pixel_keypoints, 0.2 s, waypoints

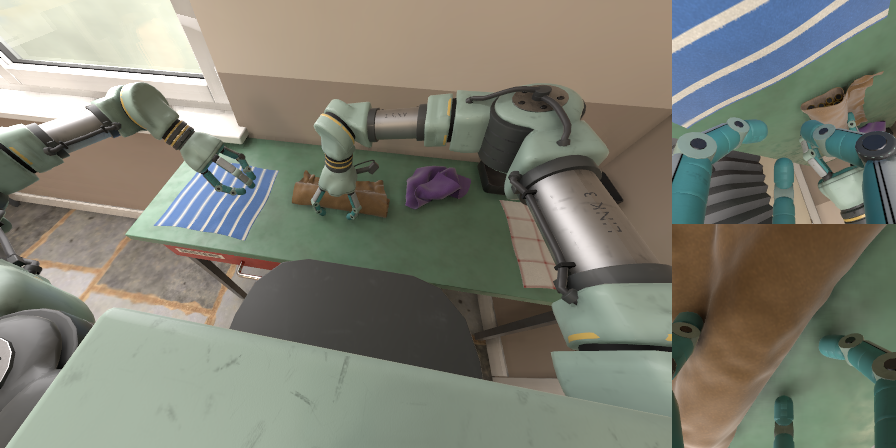R 5 -46 614, -1 57 82, -18 81 -56, 92, tips 0 -79 147, 36 20 147, -36 21 147. L -228 -104 572, 63 51 58, 16 -82 55, 33, tips 0 25 146, 21 -12 147, -21 -12 147. Base. Head 10 56. Camera 1243, 0 -56 -83

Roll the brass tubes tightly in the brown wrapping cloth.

R501427495504452500496502492t500500500i501500500m500500500 L365389500415425504405451496t500501500i501500500m499499500 B500500500
